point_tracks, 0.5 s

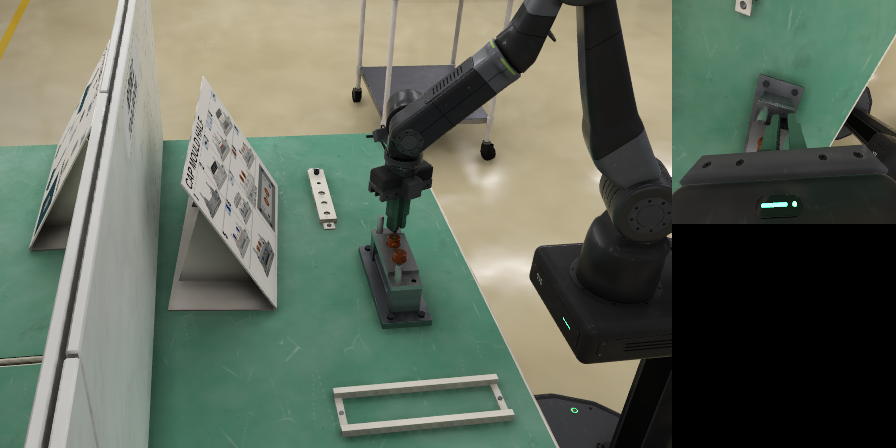R 115 -4 1475, -5 83 56, 86 -26 45, 11. Base. Camera 917, 4 -83 -56
0: (401.3, 166.3, 1.407)
1: (388.7, 223.2, 1.468)
2: (402.0, 219.1, 1.481)
base: (0.000, 0.000, 0.000)

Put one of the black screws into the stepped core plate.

0: (400.3, 167.6, 1.409)
1: (389.5, 222.8, 1.475)
2: (399.5, 221.7, 1.479)
